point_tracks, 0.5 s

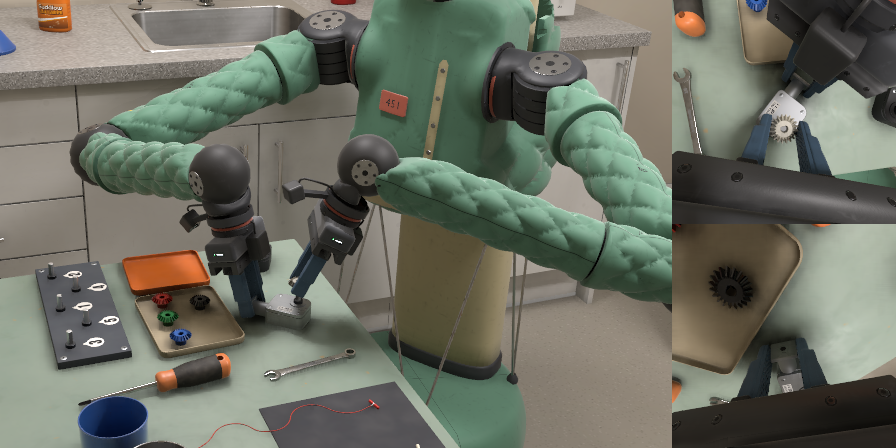R -127 120 1433, 19 92 34, 34 -39 86, 30. L -54 86 1409, -48 81 34, -9 -43 90, 30. Camera 747, 4 -90 -43
0: (232.8, 229.4, 1.393)
1: (244.0, 309.8, 1.412)
2: (257.7, 294.8, 1.455)
10: (337.5, 215.2, 1.368)
11: (297.9, 272.7, 1.431)
12: (299.7, 288.9, 1.386)

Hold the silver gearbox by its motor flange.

0: (232.4, 229.2, 1.393)
1: (245.4, 307.8, 1.417)
2: (255.9, 296.3, 1.450)
10: (337.2, 219.8, 1.372)
11: (298.0, 278.6, 1.430)
12: (299.4, 291.6, 1.394)
